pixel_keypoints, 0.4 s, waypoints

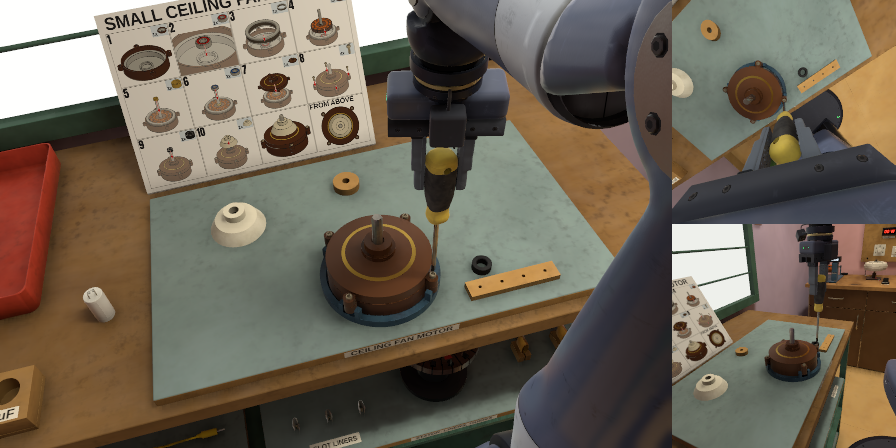R 114 -52 618, 8 67 74, 99 1 -11, 33. Base. Camera 674, -8 -68 -73

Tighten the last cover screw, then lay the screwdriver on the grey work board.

R608297514582434511622433512
